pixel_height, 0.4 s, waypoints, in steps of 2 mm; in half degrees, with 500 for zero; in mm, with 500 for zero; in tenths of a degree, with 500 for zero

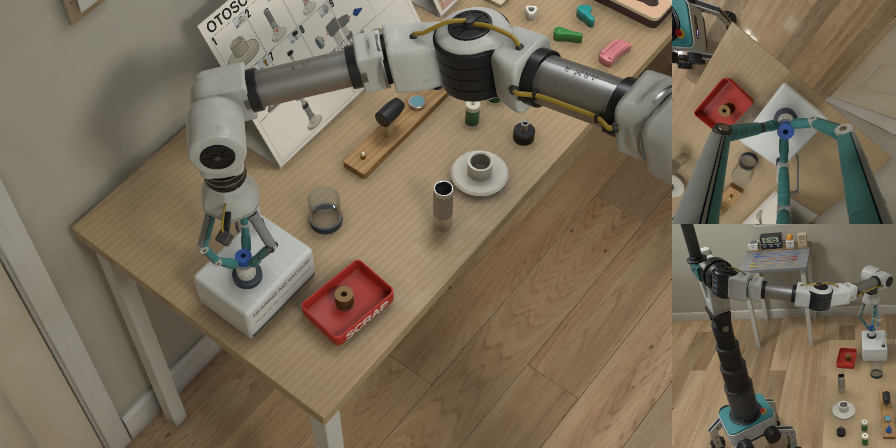R -222 1429 945, 1 100 0, -85 1 52, 20, tips 0 -14 199, 15 9 199, -16 9 199. Base. Camera 2350, -5 82 57, 100 6 0

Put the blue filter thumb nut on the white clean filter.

R244259458501520501485t500511497i482491493m517490494 B501500500
